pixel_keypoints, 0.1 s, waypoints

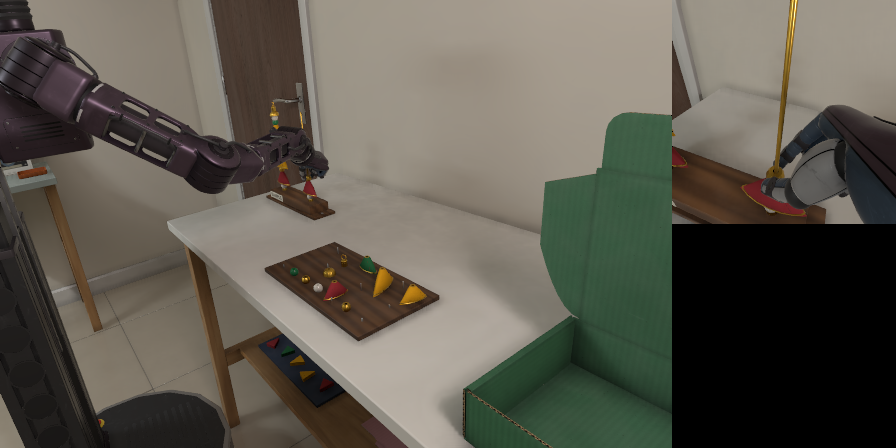R -74 -131 1282, -22 59 77, 81 -32 48, 5, tips 14 26 105, 13 50 106, 6 37 54, -8 35 48, -18 34 44. Base. Camera 458, -9 -92 -38

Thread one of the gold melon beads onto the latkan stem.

R481380501467430498477425502t500496500i500503500m500500500r500500500l500501499 B500501500
